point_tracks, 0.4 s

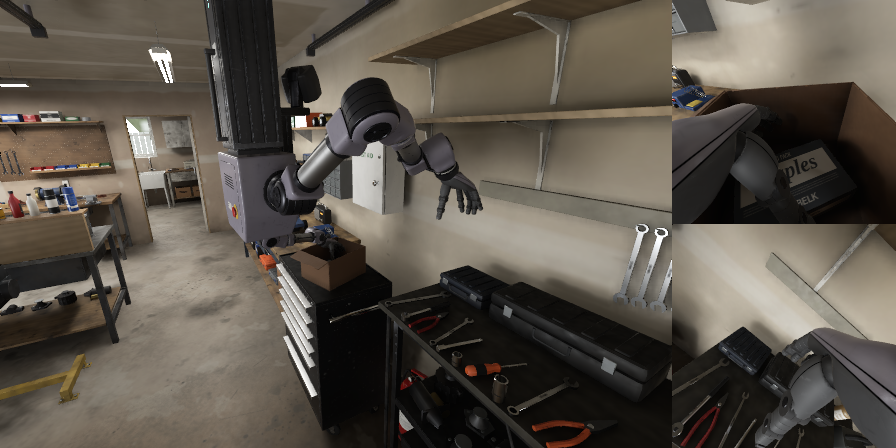R 359 -35 933, 3 95 31, 86 -18 47, 96, tips 15 -12 123, 26 105 124, 5 106 125, -16 106 122, -40 102 103. L 16 188 1797, 47 88 11, -40 32 -86, 96, tips 15 23 117, 27 -118 117, 5 -119 118, -17 -118 115, -43 -119 90. Base. Camera 840, -3 -95 -31
0: (455.3, 172.5, 0.896)
1: (438.4, 214.7, 0.905)
2: (464.2, 208.7, 0.960)
3: (0.015, -0.012, 0.123)
4: (0.026, 0.105, 0.124)
5: (0.005, 0.106, 0.125)
6: (-0.016, 0.106, 0.122)
7: (-0.040, 0.102, 0.103)
10: (328.1, 237.2, 1.784)
11: (333.8, 258.9, 1.747)
12: (341.5, 250.9, 1.847)
13: (0.015, 0.023, 0.117)
14: (0.027, -0.118, 0.117)
15: (0.005, -0.119, 0.118)
16: (-0.017, -0.118, 0.115)
17: (-0.043, -0.119, 0.090)
base: (0.000, 0.000, 0.000)

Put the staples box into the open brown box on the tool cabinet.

0: (455.3, 172.5, 0.896)
1: (438.4, 214.7, 0.906)
2: (464.2, 208.7, 0.960)
10: (327.4, 222.3, 1.756)
11: (333.1, 244.1, 1.719)
12: (341.0, 236.7, 1.819)
13: (0.015, 0.024, 0.117)
14: (0.027, -0.117, 0.117)
16: (-0.017, -0.119, 0.115)
17: (-0.043, -0.115, 0.093)
